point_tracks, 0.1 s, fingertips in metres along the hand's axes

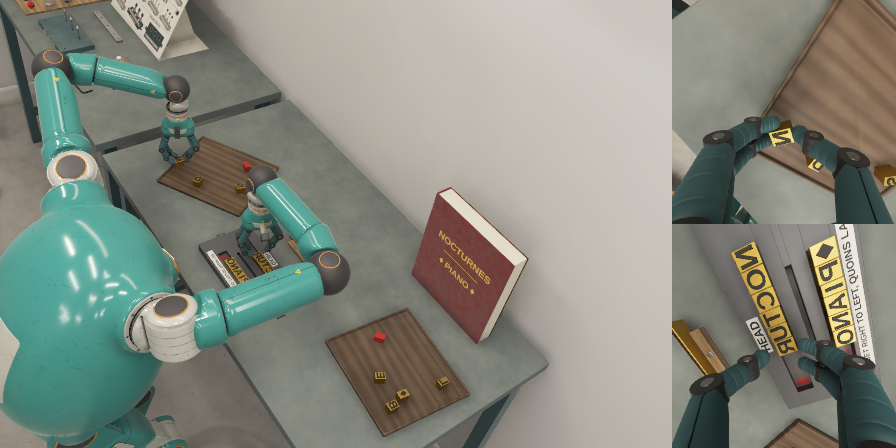R -197 62 1705, -12 69 71, -96 12 -27, 30, tips 0 -24 145, 12 23 147, -12 23 147. L -447 -191 1912, -13 69 71, 99 2 16, 15, tips 0 17 145, 12 -12 144, -12 -19 147. Base. Camera 1336, 12 -69 -71
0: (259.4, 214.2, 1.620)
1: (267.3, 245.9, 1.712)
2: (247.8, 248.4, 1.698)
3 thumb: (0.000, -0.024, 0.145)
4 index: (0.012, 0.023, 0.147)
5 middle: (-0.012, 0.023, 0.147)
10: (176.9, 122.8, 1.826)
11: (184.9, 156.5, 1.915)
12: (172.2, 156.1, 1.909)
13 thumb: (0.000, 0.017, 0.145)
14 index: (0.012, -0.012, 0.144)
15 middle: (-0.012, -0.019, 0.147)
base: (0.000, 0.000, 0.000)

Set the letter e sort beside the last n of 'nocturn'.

0: (266.4, 218.1, 1.602)
1: (274.1, 250.2, 1.694)
2: (254.3, 252.2, 1.681)
10: (181.0, 123.9, 1.806)
11: (186.1, 157.8, 1.894)
12: (178.8, 157.6, 1.890)
13 thumb: (0.000, 0.011, 0.142)
14 index: (0.012, -0.011, 0.144)
15 middle: (-0.012, -0.009, 0.144)
